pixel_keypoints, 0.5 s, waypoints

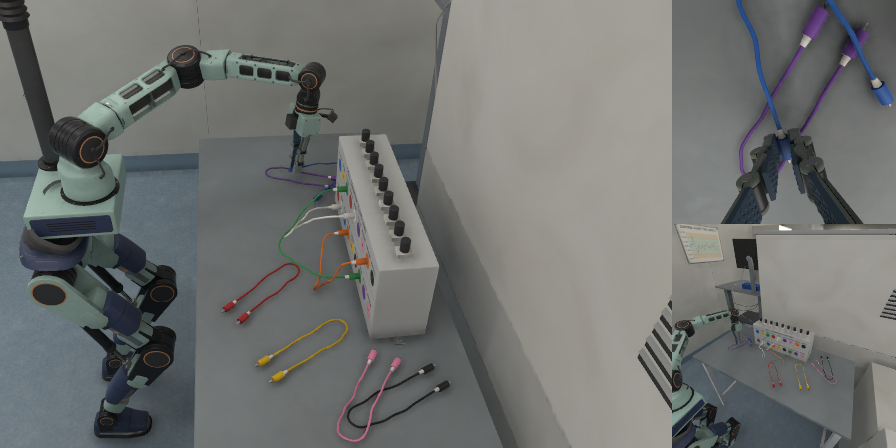R -119 -177 1865, -19 80 57, 46 59 -67, 13. Base. Camera 1972, 5 -77 -64

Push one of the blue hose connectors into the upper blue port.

R440329439432387435440392441 B500500500
